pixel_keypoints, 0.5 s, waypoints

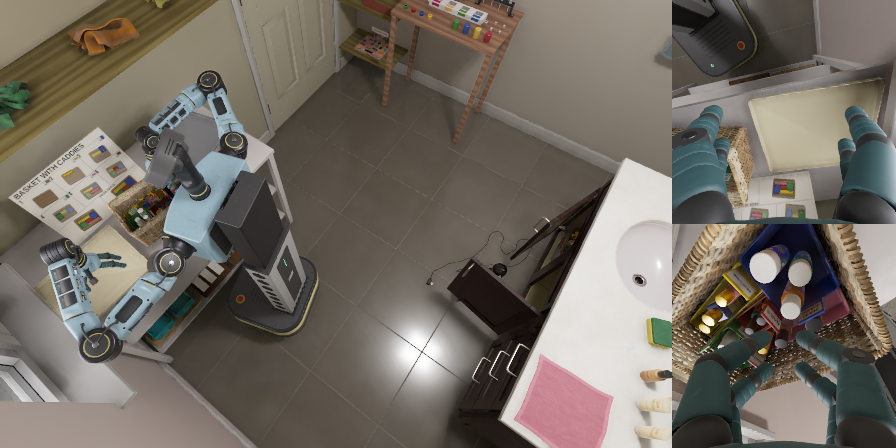R -703 -168 1508, -7 67 74, 99 -6 15, 23, tips 18 -20 131, 19 19 131, -19 19 131, -19 -19 130. L -806 171 1271, 0 41 91, -75 60 -27, 112, tips 19 66 131, 19 -66 131, -19 -66 131, -19 66 131. Base. Camera 2210, -3 -44 -90

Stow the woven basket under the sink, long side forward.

R321435467315446477326456482t500499500i500501500m500501500r500499500 L246556500250590500285554500i500500500m500500500r500500500 B500500500
